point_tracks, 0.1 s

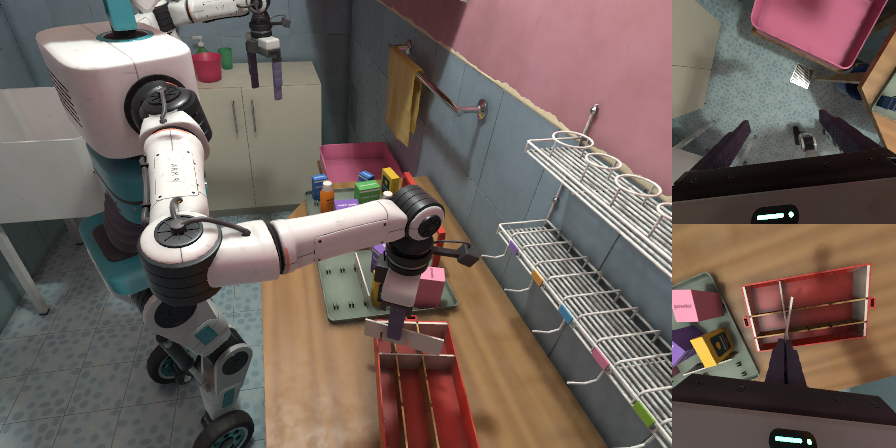R 104 188 710, -2 79 62, -31 58 -75, 2. L -229 -441 1319, -2 79 61, 65 48 -60, 128. Base. Camera 687, 2 -79 -61
0: (402.3, 281.8, 0.636)
1: (395.3, 324.2, 0.718)
2: (392.8, 333.8, 0.702)
10: (262.0, 50.4, 1.246)
11: (278.0, 95.3, 1.275)
12: (253.5, 82.9, 1.363)
base: (0.000, 0.000, 0.000)

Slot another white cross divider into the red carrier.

0: (416.2, 295.5, 0.613)
1: (406.1, 338.4, 0.695)
2: (405.8, 348.2, 0.679)
10: (262.1, 50.3, 1.245)
11: (278.1, 95.2, 1.275)
12: (253.6, 82.8, 1.363)
